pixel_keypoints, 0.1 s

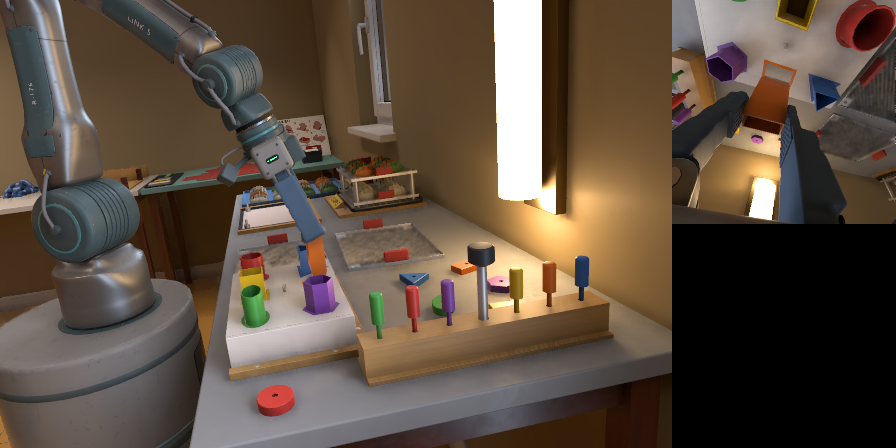R -41 2 739, 45 85 29, -17 -24 96, 44. Base. Camera 336, -11 -96 -26

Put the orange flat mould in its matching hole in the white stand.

R432406502471515505467501498
